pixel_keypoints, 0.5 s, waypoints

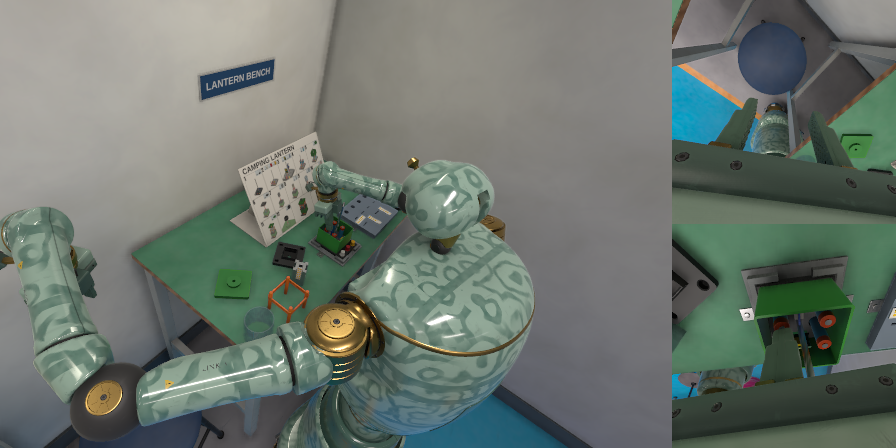R -24 9 1215, 3 80 60, 46 -54 70, 0. L -508 162 670, -20 71 68, 13 -66 74, 58. Base. Camera 923, 20 -71 -67

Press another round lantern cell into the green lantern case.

R490465505490509505493504505 L222565500 B500500500
